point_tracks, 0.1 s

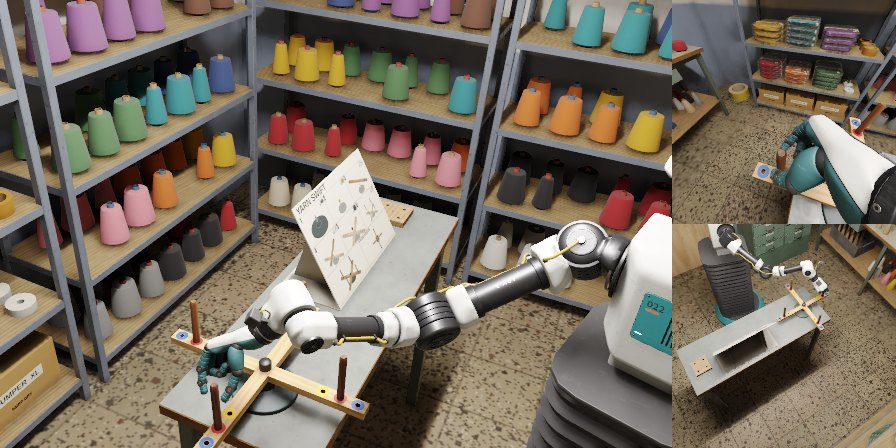R -226 312 1157, -23 97 -1, -91 -22 36, 17, tips 15 24 125, 15 69 126, 7 43 71, -10 41 63, -22 40 55. Base. Camera 1044, 6 -85 -52
0: (229.0, 327.5, 1.157)
1: (222.4, 393.2, 1.150)
2: (205.7, 386.9, 1.164)
3: (0.015, 0.024, 0.125)
4: (0.015, 0.069, 0.126)
5: (0.007, 0.043, 0.071)
6: (-0.010, 0.041, 0.063)
7: (-0.022, 0.040, 0.055)
base: (0.000, 0.000, 0.000)

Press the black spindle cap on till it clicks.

0: (229.8, 324.9, 1.158)
1: (223.9, 390.8, 1.150)
2: (205.9, 384.1, 1.165)
3: (0.015, 0.022, 0.125)
4: (0.015, 0.071, 0.126)
5: (0.007, 0.043, 0.074)
6: (-0.010, 0.041, 0.064)
7: (-0.022, 0.041, 0.057)
